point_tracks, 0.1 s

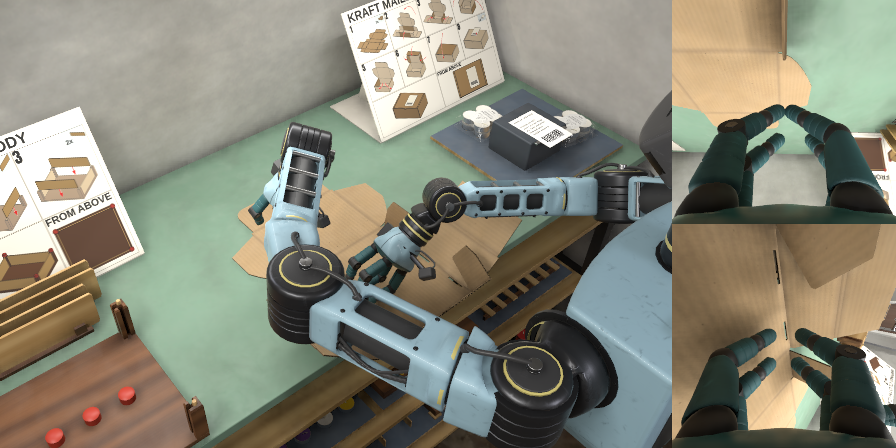R 42 120 1286, -66 73 18, -57 -32 -76, 18, tips 18 -15 131, 19 19 131, -19 16 131, -19 -17 131. L -98 -10 1281, -24 48 84, -76 44 -47, 0, tips 18 8 131, 19 -7 131, -19 -6 131, -19 33 131. Base. Camera 1808, 0 -73 -69
0: (403.9, 241.1, 1.264)
1: (364.3, 292.7, 1.301)
2: (352.7, 287.3, 1.272)
3: (0.018, -0.015, 0.131)
4: (0.019, 0.019, 0.131)
5: (-0.019, 0.016, 0.131)
6: (-0.019, -0.017, 0.131)
10: (292.8, 181.8, 1.179)
11: (275.6, 220.1, 1.276)
12: (284.6, 215.1, 1.285)
13: (0.018, 0.008, 0.131)
14: (0.019, -0.007, 0.131)
15: (-0.019, -0.006, 0.131)
16: (-0.019, 0.033, 0.131)
base: (0.000, 0.000, 0.000)

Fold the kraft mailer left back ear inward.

0: (402.9, 243.5, 1.268)
1: (359.5, 293.1, 1.297)
2: (350.9, 288.1, 1.275)
3: (0.018, -0.010, 0.131)
4: (0.019, 0.014, 0.131)
5: (-0.019, 0.010, 0.131)
6: (-0.019, -0.012, 0.131)
10: (294.5, 203.3, 1.210)
11: (277.4, 238.8, 1.307)
12: (286.2, 233.8, 1.316)
13: (0.018, 0.005, 0.130)
14: (0.019, -0.002, 0.130)
15: (-0.019, -0.002, 0.130)
16: (-0.019, 0.029, 0.131)
